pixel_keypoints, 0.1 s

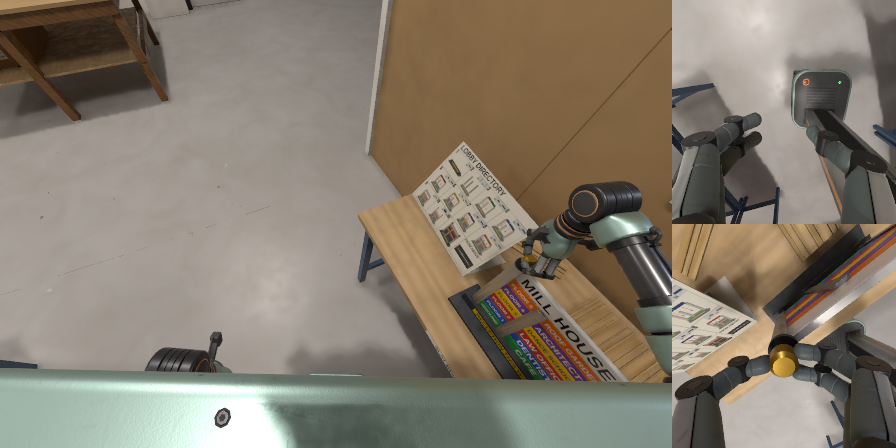R 476 94 664, 1 57 82, -22 80 -55, 19, tips 0 -20 129, 12 17 131, -12 15 131. L -250 359 604, -3 55 83, 100 7 -1, 49, tips 0 34 146, 12 -32 146, -12 -32 146. Base. Camera 942, 0 -55 -83

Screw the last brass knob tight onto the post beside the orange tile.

R720519506687550499689562511t500505498i500493497m500496498 L370728500407736500374732500t500500500i500500500m500500500 B500500500
